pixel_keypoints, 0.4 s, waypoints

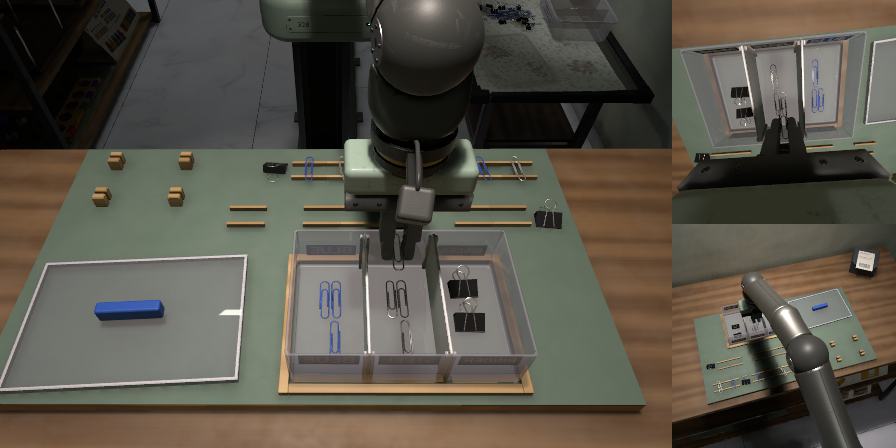R 63 22 510, 0 68 73, -100 0 0, 10. Camera 519, 0 -64 -77

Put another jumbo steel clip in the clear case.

R572524511570644501551644501
